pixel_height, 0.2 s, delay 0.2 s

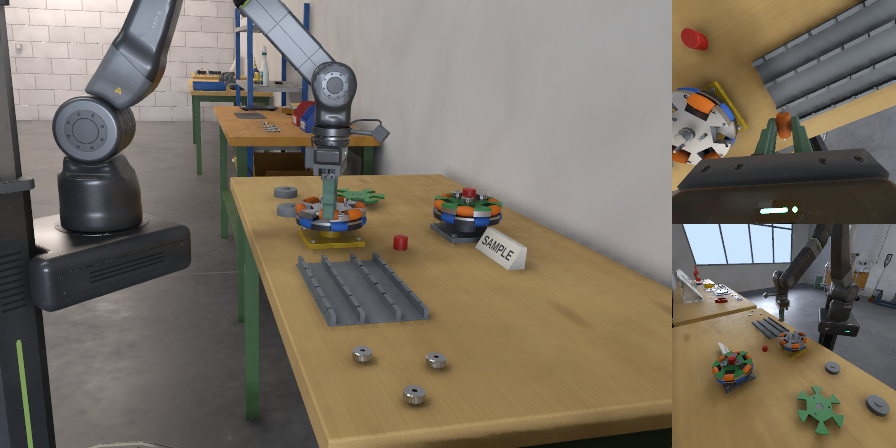R -2 280 1080, 0 100 -1, -12 -1 -99, 21. Base. Camera 388, 1 27 96, 100 -3 0

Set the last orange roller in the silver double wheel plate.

R324197110501515500495 B500500500
